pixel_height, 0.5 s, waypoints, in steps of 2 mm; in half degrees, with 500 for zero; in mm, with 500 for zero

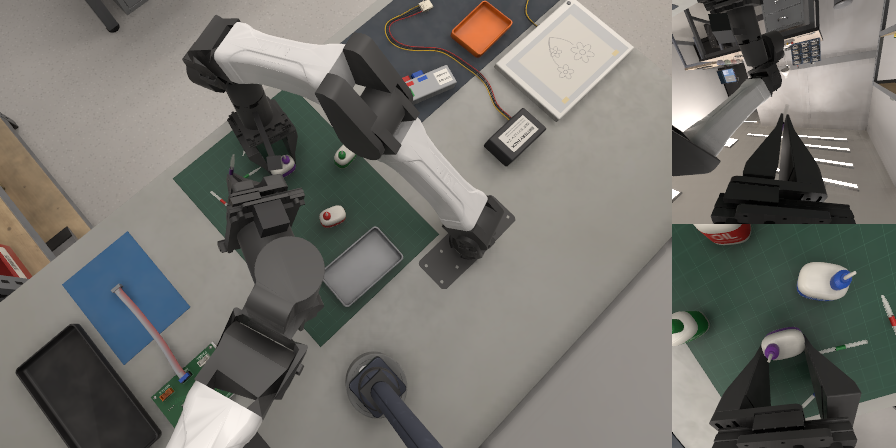R -102 737 284, 15 95 -26, -87 0 -50, 46. L -126 488 164, -40 14 90, -87 -36 -33, 4. Camera 1556, 0 97 22, 100 0 0

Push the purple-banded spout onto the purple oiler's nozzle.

R279161419499502499497 L232182534500500500496
